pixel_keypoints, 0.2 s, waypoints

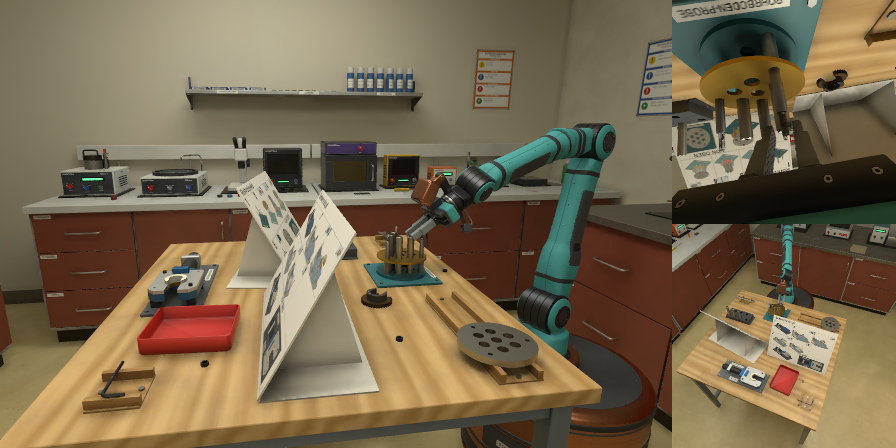R 211 27 1113, -79 61 -8, 27 22 -94, 23. Base. Camera 1262, 0 -97 -23

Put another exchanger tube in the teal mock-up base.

R607453507572489509578495509 B500500500
